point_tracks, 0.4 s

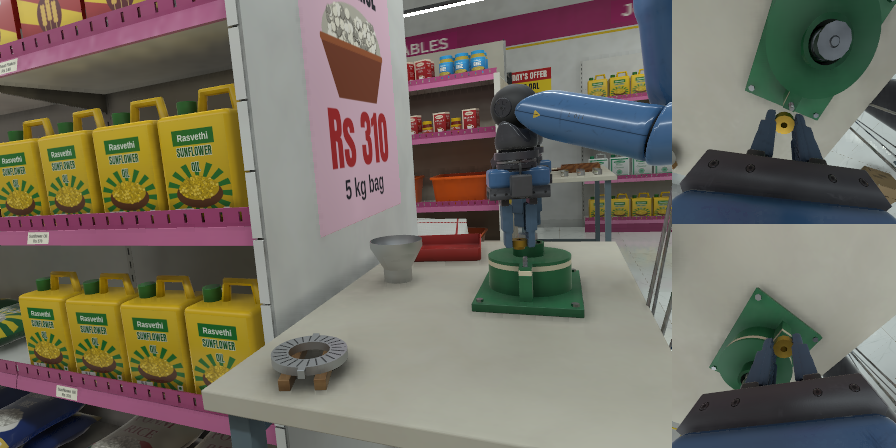R 404 -8 996, 9 99 14, 92 -13 37, 25. L 316 27 813, 9 98 15, 98 -6 -21, 25. Base. Camera 1140, -9 -99 -14
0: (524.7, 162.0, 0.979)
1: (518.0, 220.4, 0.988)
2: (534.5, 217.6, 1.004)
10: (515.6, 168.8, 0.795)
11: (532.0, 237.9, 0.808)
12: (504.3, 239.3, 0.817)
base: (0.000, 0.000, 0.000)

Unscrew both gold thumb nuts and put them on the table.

0: (514.2, 168.8, 1.019)
1: (508.6, 224.2, 1.035)
2: (523.3, 222.6, 1.039)
10: (497.7, 179.4, 0.778)
11: (511.5, 250.6, 0.787)
12: (490.3, 250.3, 0.804)
